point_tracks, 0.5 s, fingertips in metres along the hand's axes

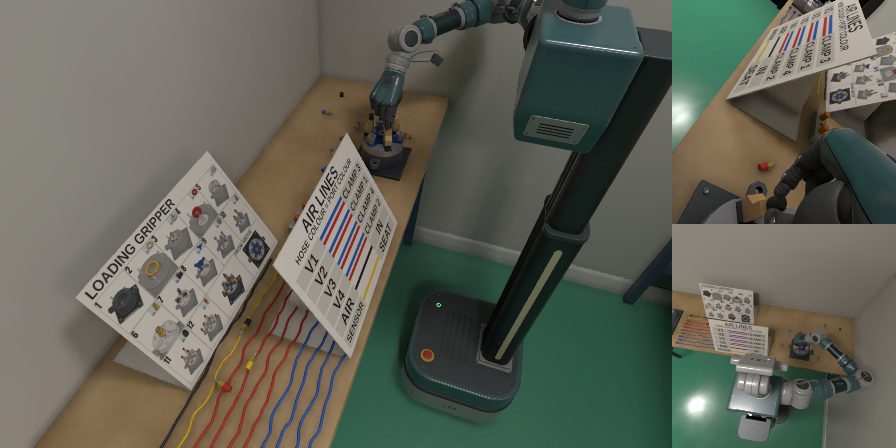R 150 -287 1248, 1 68 73, -45 66 -61, 3, tips 16 35 124, 16 60 125, 7 45 63, -10 42 56, -22 42 51. Base. Camera 884, 0 -68 -73
0: (391.6, 83.4, 1.160)
1: (389.4, 120.0, 1.255)
2: (386.4, 124.1, 1.241)
3 thumb: (0.016, 0.035, 0.124)
4 index: (0.016, 0.060, 0.125)
5 middle: (0.007, 0.045, 0.063)
6 ring: (-0.010, 0.042, 0.056)
7 little: (-0.022, 0.042, 0.051)
base: (0.000, 0.000, 0.000)

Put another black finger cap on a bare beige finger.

0: (391.6, 85.9, 1.165)
1: (389.0, 122.4, 1.259)
2: (386.4, 126.0, 1.247)
3 thumb: (0.017, 0.045, 0.121)
4 index: (0.018, 0.050, 0.122)
5 middle: (0.007, 0.045, 0.062)
6 ring: (-0.010, 0.042, 0.057)
